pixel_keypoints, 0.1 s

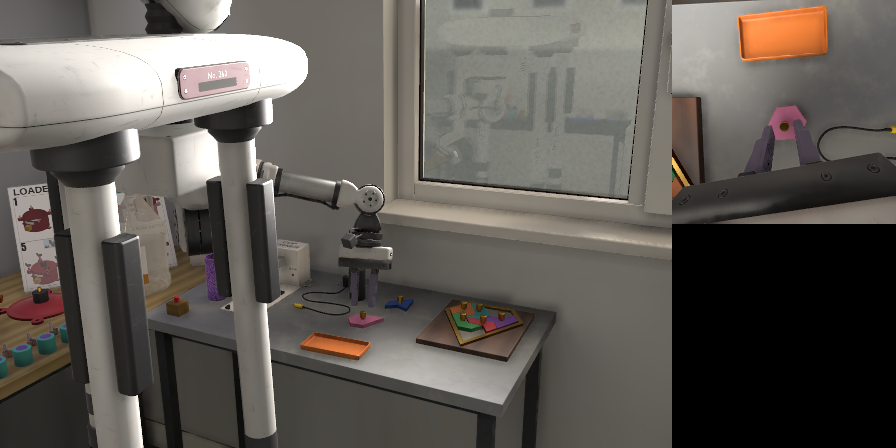R 59 169 1519, -6 100 0, -96 -6 27, 27. Base. Camera 651, -2 -96 -29

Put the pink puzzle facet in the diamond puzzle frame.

R529533500536616500516612500 B500500500
